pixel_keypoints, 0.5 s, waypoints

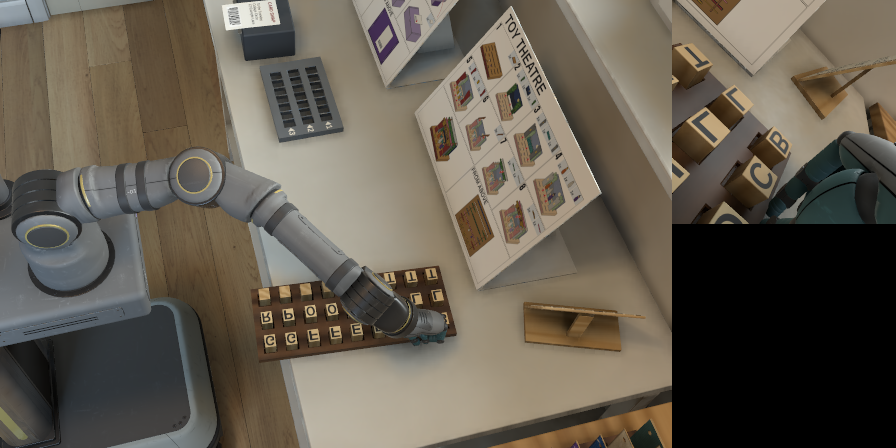R 145 197 1355, -3 55 84, 100 -5 7, 0, tips 12 31 104, 13 47 105, 5 37 62. Base. Camera 1255, 3 -54 -84

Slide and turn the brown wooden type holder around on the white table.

R595551537580606533593601536t501501500i500500500m500500500 B500500500
